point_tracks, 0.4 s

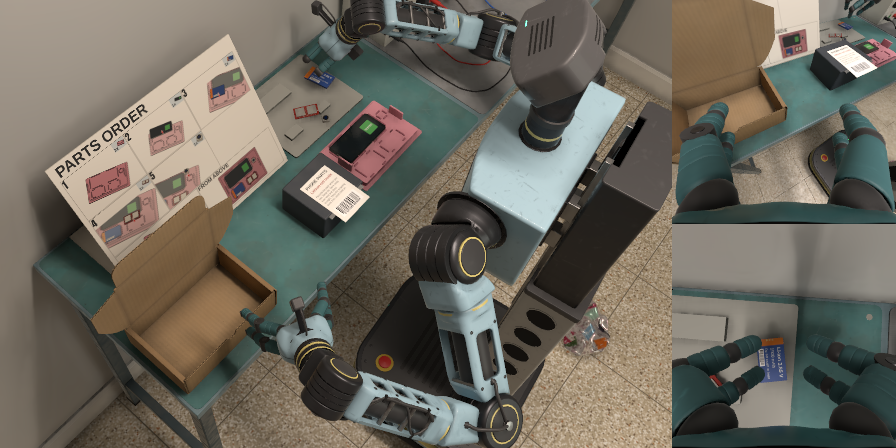R -36 -371 1609, -45 20 87, 57 -69 45, 39, tips 19 -27 112, 19 28 112, -19 28 112, -19 -28 112. L -80 142 1186, -34 -38 86, 92 -31 22, 112, tips 19 66 131, 19 -66 131, -19 -66 131, -19 66 131. Base. Camera 1247, 6 -51 -86
0: (343.4, 33.8, 1.504)
1: (310.9, 64.5, 1.595)
2: (326.4, 49.1, 1.622)
3: (0.019, -0.027, 0.112)
4: (0.019, 0.028, 0.112)
5: (-0.019, 0.028, 0.112)
6: (-0.019, -0.028, 0.112)
10: (308.6, 348.3, 1.083)
11: (323.6, 296.2, 1.201)
12: (248.3, 322.9, 1.171)
13: (0.019, 0.066, 0.131)
14: (0.019, -0.066, 0.131)
15: (-0.019, -0.066, 0.131)
16: (-0.019, 0.066, 0.131)
base: (0.000, 0.000, 0.000)

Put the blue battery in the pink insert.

0: (338.5, 44.4, 1.519)
1: (306.2, 75.8, 1.608)
2: (320.0, 59.4, 1.636)
3: (0.019, -0.028, 0.112)
4: (0.019, 0.028, 0.113)
5: (-0.019, 0.028, 0.113)
6: (-0.019, -0.028, 0.113)
10: (308.4, 348.2, 1.083)
11: (323.4, 296.1, 1.201)
12: (248.1, 322.8, 1.171)
